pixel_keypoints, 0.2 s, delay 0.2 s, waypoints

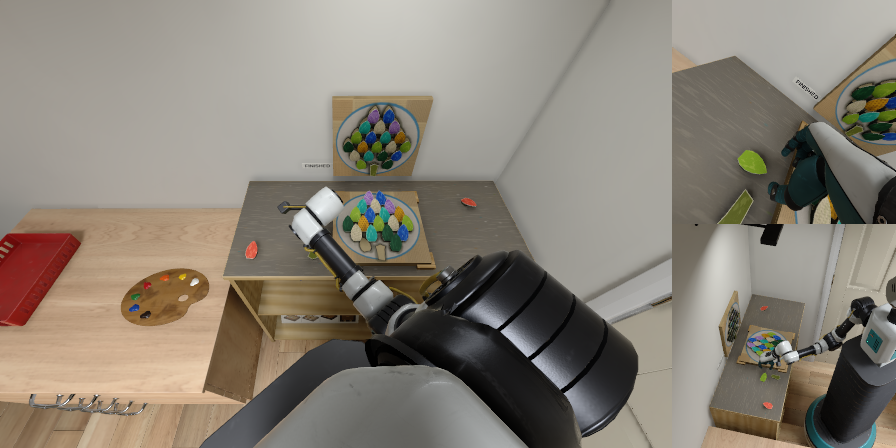R -57 -4 855, -6 62 78, -6 -79 62, 26, tips 15 18 124, 15 75 125, 6 43 74, -10 40 66, -22 39 59. Base. Head -40 52. Camera 746, 0 -61 -79

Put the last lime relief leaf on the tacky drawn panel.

R466466537468509538471496530t500500500m500500500r500500499l500500499 B500500500 E504497
